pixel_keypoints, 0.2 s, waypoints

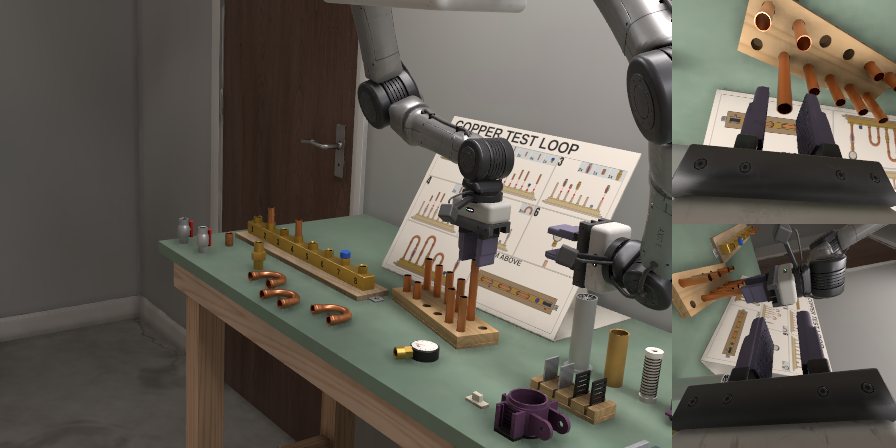R 338 28 1310, -57 -23 79, 4 -97 -26, 27. L 247 56 1533, -5 96 26, -60 -24 76, 30. Base. Camera 586, 5 -96 -26

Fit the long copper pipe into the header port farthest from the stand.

R788556500720547500724503500 L644477507628569507648580507 B500500500
